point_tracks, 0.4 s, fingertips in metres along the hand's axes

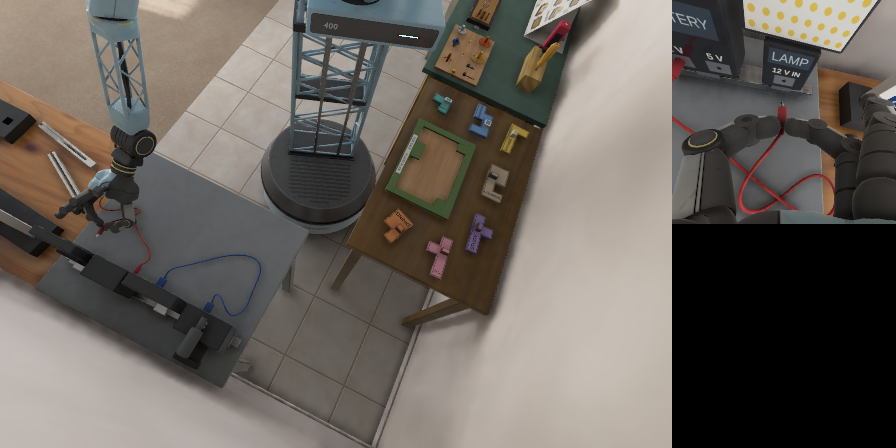R -667 7 1039, -47 84 26, -88 -46 -12, 4, tips 0 -17 159, 30 100 175, 0 10 160, -30 94 177. Base. Camera 1113, 13 -37 -92
0: (114.6, 188.8, 1.008)
1: (105.5, 227.2, 1.040)
2: (97.5, 223.4, 1.038)
3 thumb: (0.000, -0.017, 0.159)
4 index: (0.030, 0.100, 0.175)
5 middle: (0.000, 0.010, 0.160)
6 ring: (-0.030, 0.094, 0.177)
base: (0.000, 0.000, 0.000)

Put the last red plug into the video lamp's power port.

0: (110.7, 196.8, 1.004)
1: (100.6, 234.5, 1.037)
2: (93.9, 231.3, 1.034)
3 thumb: (0.000, 0.001, 0.147)
4 index: (0.030, 0.099, 0.175)
5 middle: (0.000, -0.014, 0.144)
